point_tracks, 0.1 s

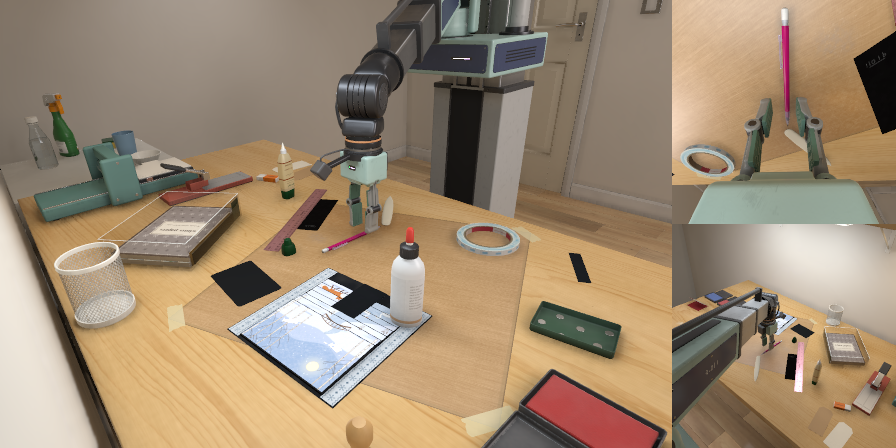R 52 -6 795, 3 91 42, -63 -31 71, 31. Camera 382, -5 -90 -44
0: (362.2, 158.1, 0.744)
1: (371.9, 224.0, 0.777)
2: (353.8, 215.8, 0.813)

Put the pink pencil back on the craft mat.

0: (365.1, 163.7, 0.701)
1: (363.4, 236.5, 0.716)
2: (343.4, 227.4, 0.751)
